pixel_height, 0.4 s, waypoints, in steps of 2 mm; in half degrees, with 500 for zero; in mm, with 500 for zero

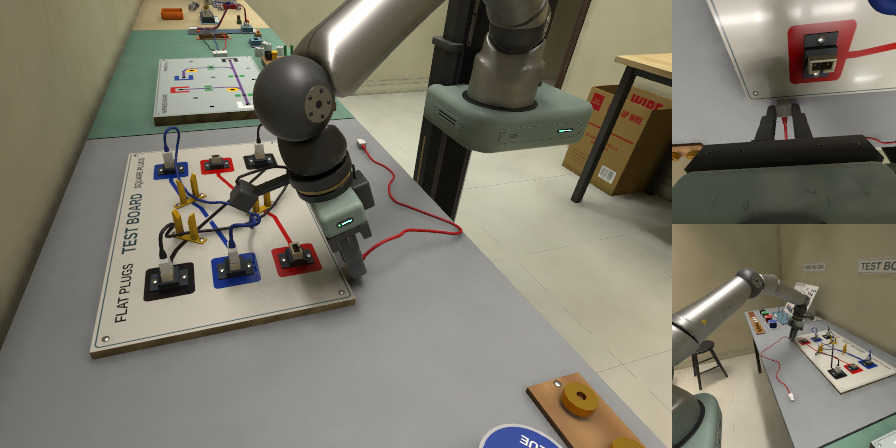R 34 341 410, 31 95 9, -30 0 95, 22. Camera 1172, 2 57 82, 100 -4 0

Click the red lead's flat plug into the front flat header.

R350258416487500542498
